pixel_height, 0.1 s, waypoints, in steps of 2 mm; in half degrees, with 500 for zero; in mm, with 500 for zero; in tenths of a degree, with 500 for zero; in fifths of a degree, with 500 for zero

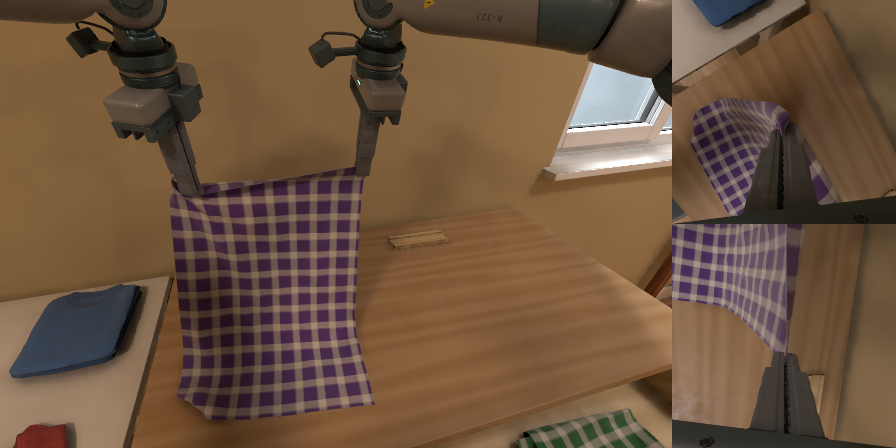R 48 211 534, -6 97 25, -16 -25 95, 2. L -235 211 458, -7 97 25, 15 -23 96, 2. Base. Head -6 32. Camera 1400, 0 53 85, 100 0 0

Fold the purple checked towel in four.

R356175580500499501498 L194192580502494498498 B500500500 E500501
